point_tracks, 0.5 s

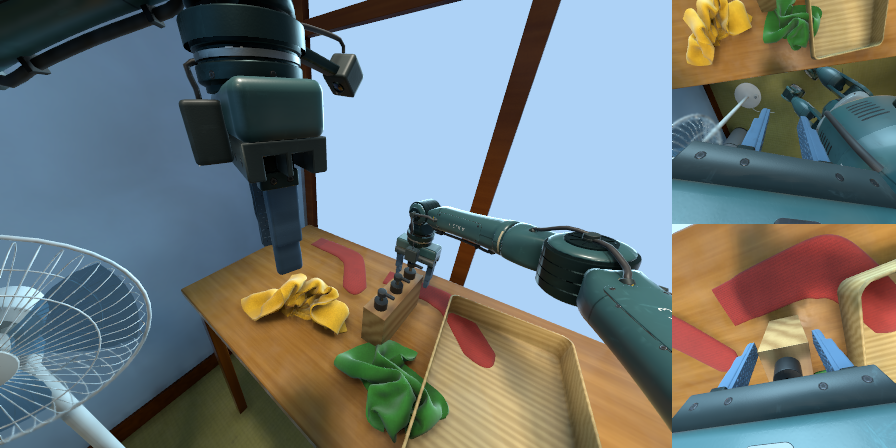R 226 155 666, 0 89 46, 73 31 -60, 76. L -52 17 202, 2 89 46, 50 39 -77, 39. Base. Camera 544, 0 -89 -46
0: (418.0, 240.7, 0.611)
1: (396.5, 268.1, 0.695)
2: (426.8, 282.7, 0.638)
10: (253.6, 87.2, 0.147)
11: (289.2, 259.3, 0.179)
12: (268.9, 228.9, 0.225)
base: (0.000, 0.000, 0.000)

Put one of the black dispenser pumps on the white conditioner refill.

0: (421.8, 217.5, 0.575)
1: (400.7, 251.4, 0.650)
2: (428.8, 260.7, 0.610)
